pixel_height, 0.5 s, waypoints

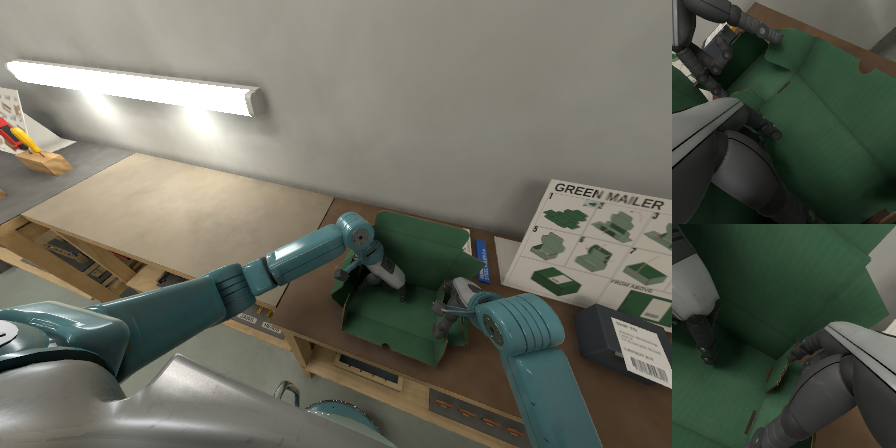R 247 511 209, -17 99 0, 44 8 89, 72, tips 15 -13 123, 16 105 124, 6 43 74. L 123 561 276, -6 100 2, -95 -6 30, 70, tips 15 12 123, 15 -102 124, 7 -44 74. Base. Head 19 47. Camera 587, 0 73 68, 100 0 0

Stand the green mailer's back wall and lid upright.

R440312065494500502485t499499500i500485503m500500500 L381292026500500500501t500500500i500497499m500500500 B500500500
